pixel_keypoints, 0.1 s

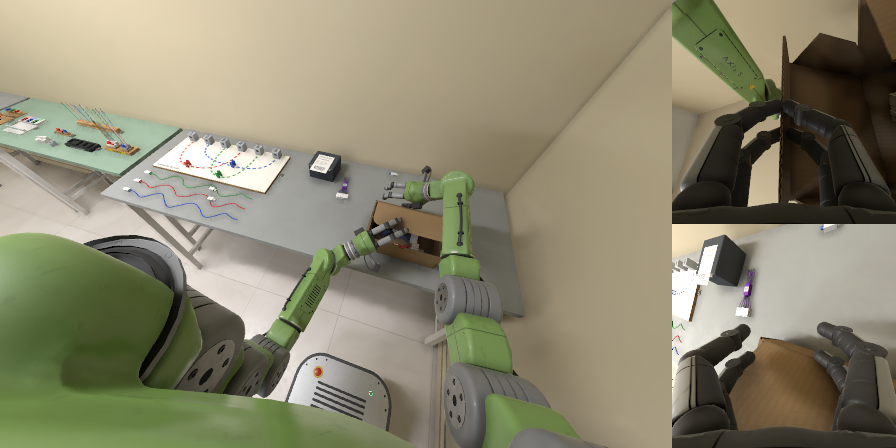R 223 -101 831, -40 -1 92, 88 27 39, 74, tips 18 -45 146, 18 45 147, -18 45 147, -18 -45 146. L 194 6 669, 89 -45 -11, 17 10 98, 0, tips 19 5 144, 18 -9 145, -18 -4 144, -18 9 144. Base. Head 19 53. Camera 722, 0 -60 -80

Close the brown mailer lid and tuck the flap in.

R583454506548453502569467508t500500500i500500500m500509500r500500500 L528527517563502509564501510t500497498i500513494m500507496r500488494 B500500500
